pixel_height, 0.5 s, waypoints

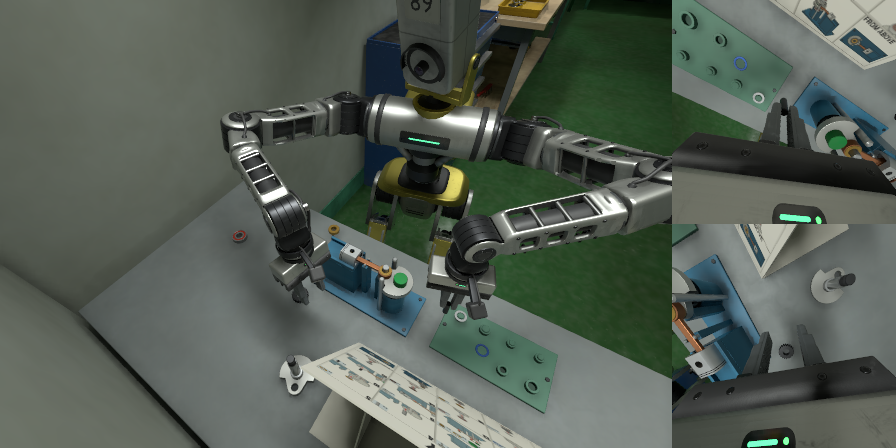R -84 594 337, 12 98 -15, -71 -2 -70, 36. L 201 605 311, 1 100 0, -96 1 27, 10. Base. Camera 764, -4 75 66, 100 5 0

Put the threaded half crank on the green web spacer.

R278336156488515487500 L392255214501504500490 B500500500
